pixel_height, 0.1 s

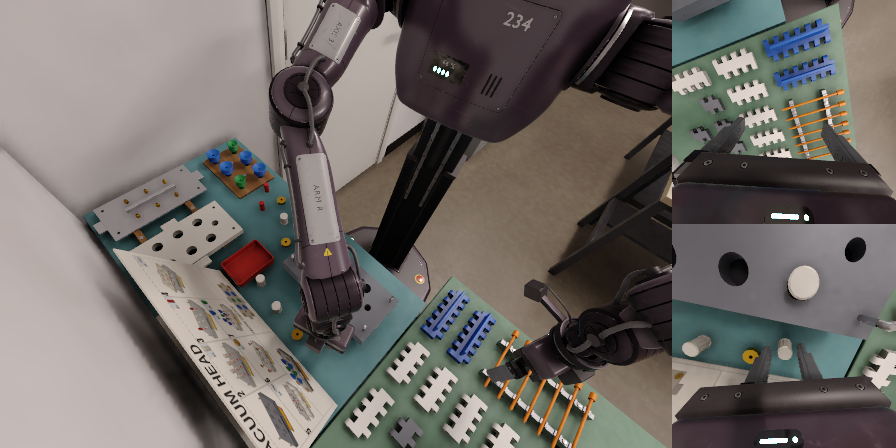R 33 704 163, 0 100 0, 89 1 -46, 36. L 385 558 99, 0 100 0, 92 0 38, 110. Base. Camera 740, 8 83 55, 100 -9 0

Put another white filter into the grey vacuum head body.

R320338033500500500500 L520360182500500500500
